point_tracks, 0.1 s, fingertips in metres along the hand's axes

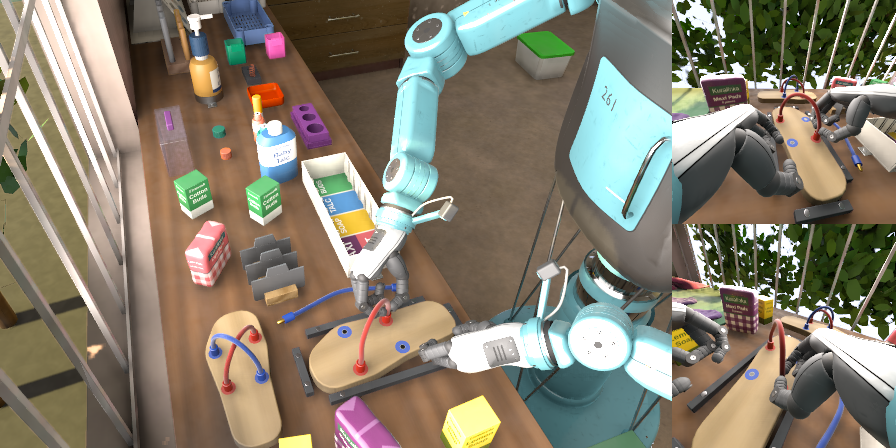R 81 144 807, 24 95 20, -88 30 -37, 0, tips 18 35 107, 19 55 109, 6 44 74. L 158 170 761, -33 8 94, 88 -33 34, 18, tips 17 -24 106, 17 -69 108, 7 -44 74. Base. Camera 707, 0 -72 -69
0: (368.9, 242.4, 0.783)
1: (391.6, 311.4, 0.811)
2: (381.0, 316.1, 0.803)
3 thumb: (0.018, 0.035, 0.107)
4 index: (0.019, 0.055, 0.109)
5 middle: (0.006, 0.044, 0.074)
10: (490.2, 349.2, 0.648)
11: (450.8, 331.5, 0.767)
12: (430.3, 341.8, 0.754)
13 thumb: (0.017, -0.024, 0.106)
14 index: (0.017, -0.069, 0.108)
15 middle: (0.007, -0.044, 0.074)
base: (0.000, 0.000, 0.000)

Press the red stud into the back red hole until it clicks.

0: (368.3, 244.3, 0.786)
1: (391.5, 312.9, 0.813)
2: (380.8, 317.6, 0.806)
3 thumb: (0.018, 0.037, 0.106)
4 index: (0.019, 0.054, 0.108)
10: (490.2, 349.3, 0.648)
11: (450.8, 331.6, 0.767)
12: (430.2, 342.0, 0.755)
13 thumb: (0.018, -0.023, 0.107)
